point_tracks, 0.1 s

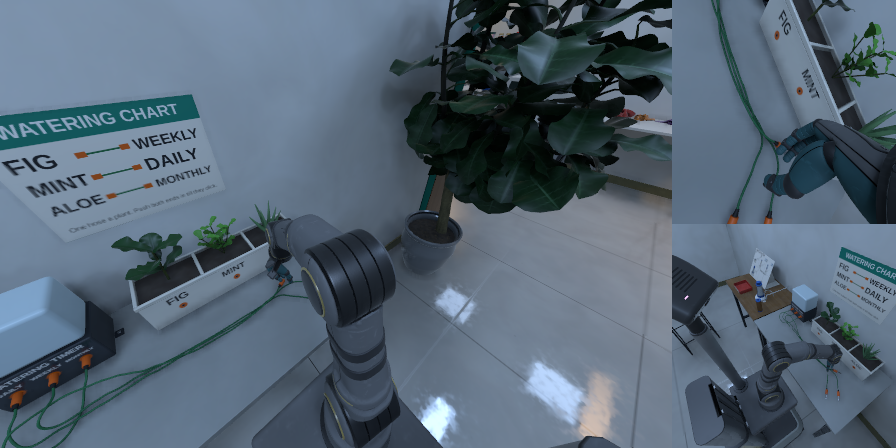R -155 169 687, 35 76 54, -81 -5 58, 28, tips 13 19 104, 18 60 105, 3 60 105. Base. Camera 688, 0 -77 -63
0: (264.1, 250.8, 0.621)
1: (289.9, 279.6, 0.673)
2: (279.1, 276.6, 0.701)
3: (0.013, 0.019, 0.104)
4: (0.018, 0.060, 0.105)
5: (0.003, 0.060, 0.105)
base: (0.000, 0.000, 0.000)

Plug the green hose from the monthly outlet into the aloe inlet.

0: (263.9, 251.0, 0.621)
1: (289.7, 279.8, 0.672)
2: (279.0, 276.8, 0.700)
base: (0.001, -0.022, 0.000)
